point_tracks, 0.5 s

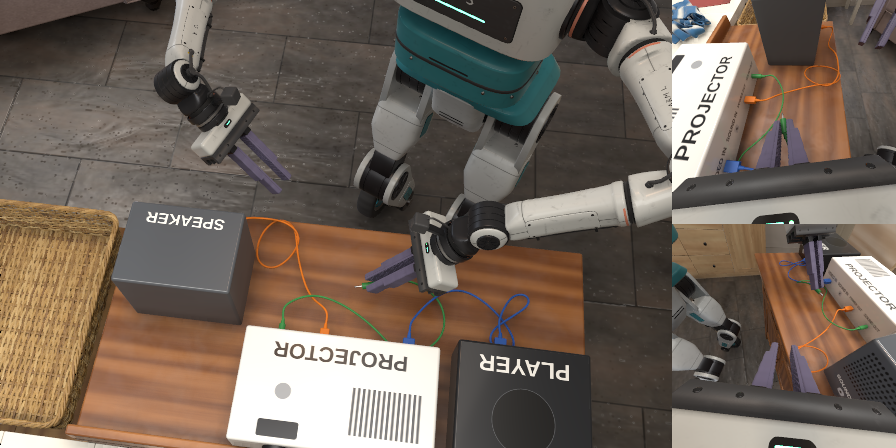R -108 -80 1328, 63 62 46, -50 78 -38, 23. L 69 103 1263, -64 39 66, -9 -89 44, 11. Base. Camera 1258, -1 -44 -90
0: (232.7, 136.3, 1.273)
1: (283.4, 171.4, 1.337)
2: (271.3, 188.8, 1.320)
10: (422.6, 256.8, 1.184)
11: (372.8, 273.1, 1.270)
12: (374.8, 289.1, 1.256)
base: (0.000, 0.000, 0.000)

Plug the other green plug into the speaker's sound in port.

0: (232.6, 136.3, 1.273)
1: (283.4, 171.4, 1.336)
2: (271.2, 188.9, 1.320)
10: (423.3, 254.0, 1.173)
11: (373.4, 273.3, 1.257)
12: (374.8, 283.9, 1.248)
base: (0.000, 0.000, -0.001)
